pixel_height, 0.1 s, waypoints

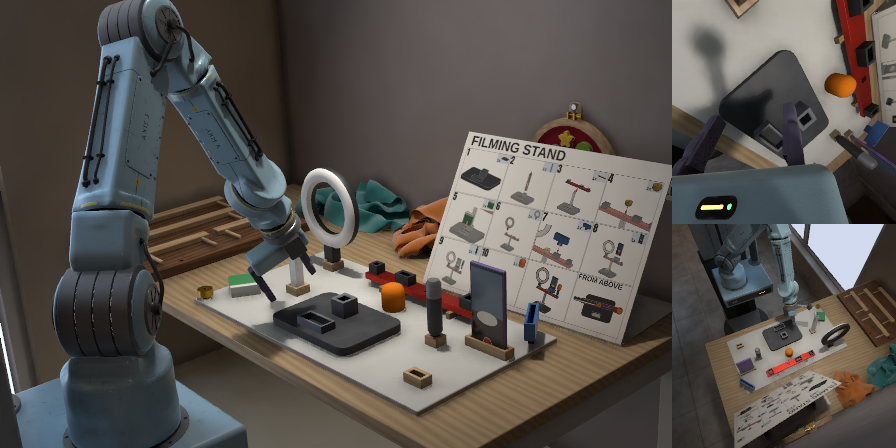R -94 638 1574, 36 89 28, 85 -44 29, 72. Base. Camera 738, -2 33 94, 100 7 0

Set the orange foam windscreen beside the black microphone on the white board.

R320268102509514505500 B500500500
